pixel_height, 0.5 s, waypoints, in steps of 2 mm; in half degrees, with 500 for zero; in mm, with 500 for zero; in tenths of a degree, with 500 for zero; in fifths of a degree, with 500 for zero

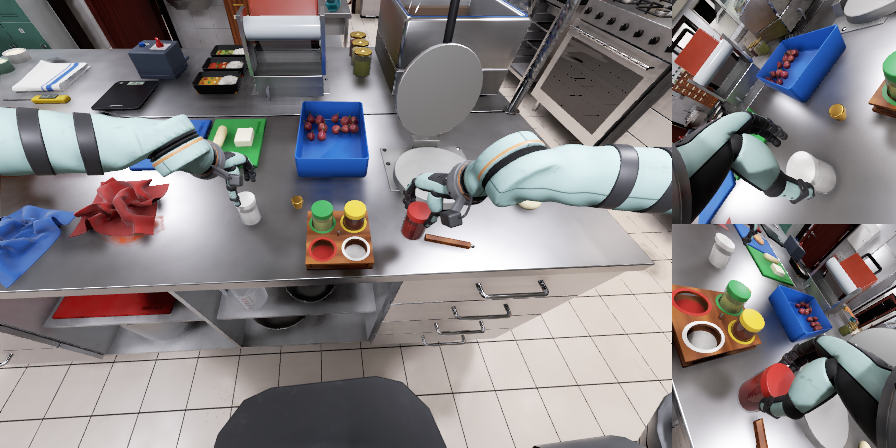R 165 384 324, 0 100 0, -45 0 89, 41, tips 13 12 104, 18 65 105, 3 65 106. L -195 401 400, 0 100 0, -18 0 -98, 62, tips 13 -2 104, 18 -77 105, 3 -77 105. Base. Head -6 46. Camera 1368, 1 79 61, 100 -1 0

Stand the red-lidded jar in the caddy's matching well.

R331222491499470500485t502528493i499482496m501489497 L239189480500498500501t500501500i500500500m500500500 B500500500
